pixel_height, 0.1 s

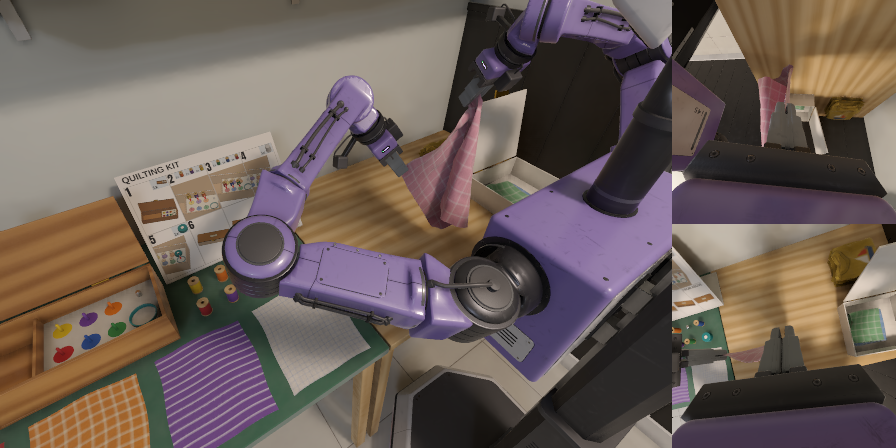R 285 288 725, -25 84 49, 89 0 46, 6. L 135 410 638, 56 81 19, -30 -2 95, 2. Base. Camera 717, -1 67 74, 100 2 0

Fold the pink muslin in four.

R468099423499500500499 L397162322496514516501 B500500500
